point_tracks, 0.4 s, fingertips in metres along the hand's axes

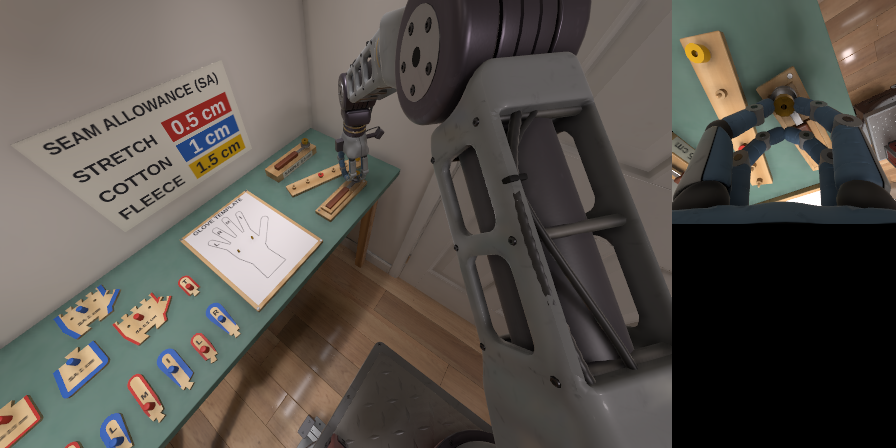R 48 -157 744, 0 58 82, 41 74 -53, 19, tips 18 -17 146, 18 18 146, -18 6 143, -18 -5 143. Camera 573, 0 -58 -82
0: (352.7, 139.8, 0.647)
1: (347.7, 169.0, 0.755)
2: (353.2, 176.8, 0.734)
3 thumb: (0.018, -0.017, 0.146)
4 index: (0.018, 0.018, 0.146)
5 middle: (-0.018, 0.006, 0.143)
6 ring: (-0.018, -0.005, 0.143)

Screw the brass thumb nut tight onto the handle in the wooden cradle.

0: (353.1, 140.2, 0.645)
1: (346.9, 169.5, 0.753)
2: (354.7, 177.1, 0.733)
3 thumb: (0.018, -0.019, 0.146)
4 index: (0.018, 0.019, 0.146)
5 middle: (-0.018, 0.008, 0.143)
6 ring: (-0.018, -0.007, 0.143)
